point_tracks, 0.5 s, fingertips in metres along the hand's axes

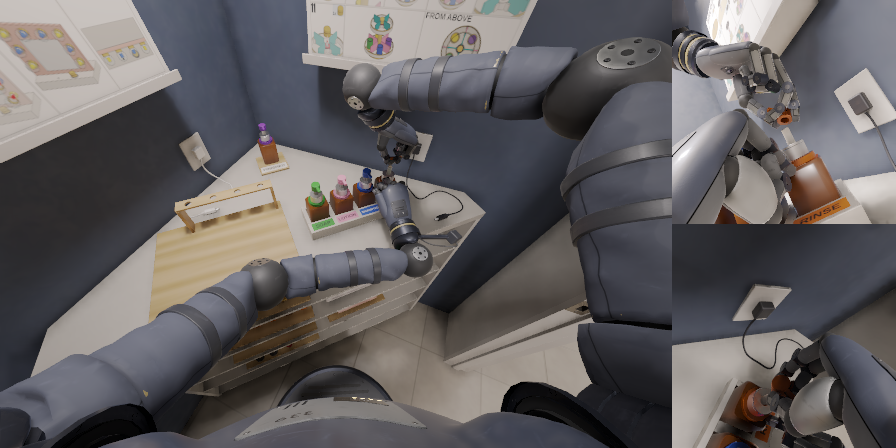R 143 -164 599, 0 62 78, 95 -25 20, 0, tips 21 41 121, 20 68 127, 5 41 114, -10 44 55, -22 42 50. L 143 -95 626, -9 -38 92, 18 90 39, 0, tips 21 -44 80, 17 -49 125, 6 -44 74, -10 -41 66, -22 -39 60. Camera 1395, 0 -63 -78
0: (400.0, 114.5, 0.505)
1: (386.4, 160.9, 0.597)
2: (393.3, 159.4, 0.601)
3 thumb: (0.021, 0.041, 0.121)
4 index: (0.020, 0.068, 0.127)
5 middle: (0.005, 0.041, 0.114)
6 ring: (-0.010, 0.044, 0.055)
7 little: (-0.022, 0.042, 0.050)
10: (404.0, 200.9, 0.516)
11: (388.0, 191.7, 0.630)
12: (387.4, 184.6, 0.622)
13 thumb: (0.021, -0.044, 0.080)
14 index: (0.017, -0.049, 0.125)
15 middle: (0.006, -0.044, 0.074)
16 ring: (-0.010, -0.041, 0.066)
17 little: (-0.022, -0.039, 0.060)

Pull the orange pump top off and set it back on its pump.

0: (399.3, 114.3, 0.510)
1: (385.9, 160.6, 0.601)
2: (392.8, 159.1, 0.605)
3 thumb: (0.017, 0.068, 0.107)
4 index: (0.019, 0.034, 0.114)
5 middle: (0.006, 0.050, 0.123)
10: (403.9, 199.0, 0.516)
11: (387.3, 191.4, 0.631)
12: (386.5, 184.3, 0.624)
14 index: (0.023, -0.026, 0.113)
15 middle: (0.006, -0.043, 0.075)
16 ring: (-0.010, -0.040, 0.067)
17 little: (-0.022, -0.039, 0.059)
